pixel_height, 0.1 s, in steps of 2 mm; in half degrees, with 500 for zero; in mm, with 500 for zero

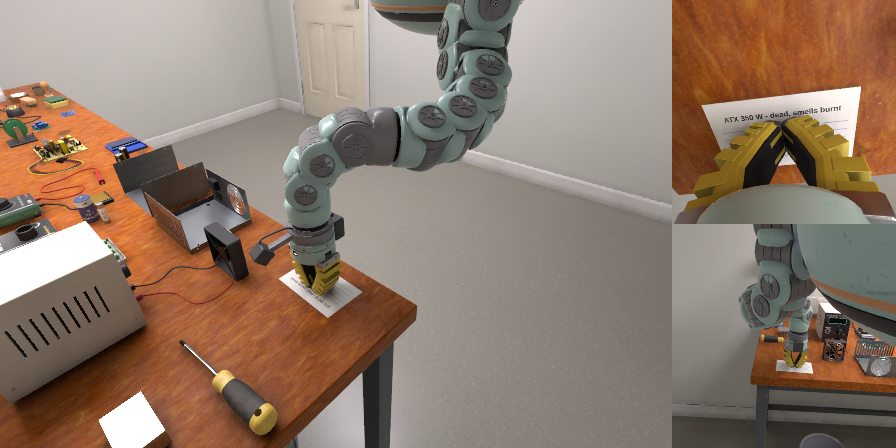R -57 439 473, 1 100 0, -71 0 71, 0. Camera 1252, -3 57 82, 100 6 0

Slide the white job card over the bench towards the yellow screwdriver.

R314290405500500500501
